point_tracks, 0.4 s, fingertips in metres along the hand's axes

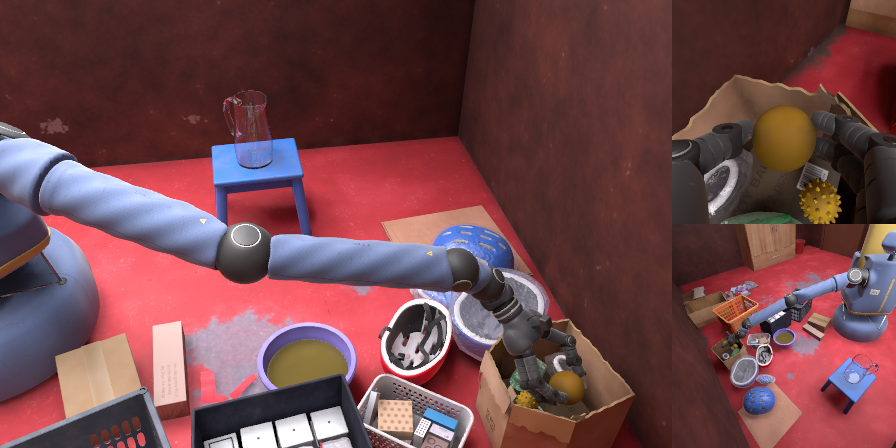R 480 331 1321, 62 78 -3, -71 55 -44, 61, tips 0 -43 177, 15 38 178, -15 43 178. Camera 1293, -1 -79 -62
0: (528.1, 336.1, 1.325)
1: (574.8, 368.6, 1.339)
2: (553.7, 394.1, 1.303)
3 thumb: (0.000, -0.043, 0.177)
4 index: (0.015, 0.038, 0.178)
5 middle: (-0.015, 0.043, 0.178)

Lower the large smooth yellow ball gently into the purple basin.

0: (504.9, 313.8, 1.296)
1: (549.7, 348.4, 1.314)
2: (533.2, 369.7, 1.282)
3 thumb: (0.000, -0.035, 0.175)
4 index: (0.015, 0.035, 0.177)
5 middle: (-0.015, 0.033, 0.177)
